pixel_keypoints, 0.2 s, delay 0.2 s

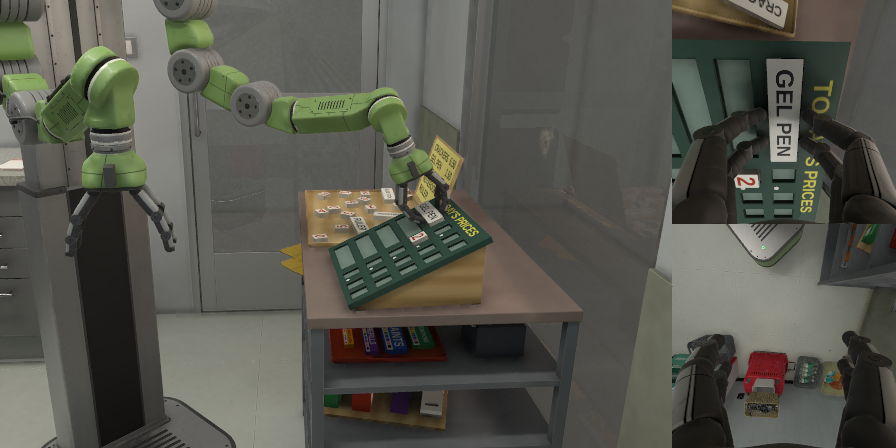R -338 29 1011, -1 95 32, 99 -4 16, 126, tips 18 -74 147, 18 74 147, -18 74 147, -18 -74 147. L 209 -30 1444, 42 84 34, 90 -43 -3, 39, tips 18 27 147, 18 -28 146, -18 -27 146, -18 27 146. Base. Camera 565, 1 -95 -32

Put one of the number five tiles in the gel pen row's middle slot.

R279415500239529500334522500 L567396499598458499576473499t500498500i500502500m500502500r500498500 B500500500
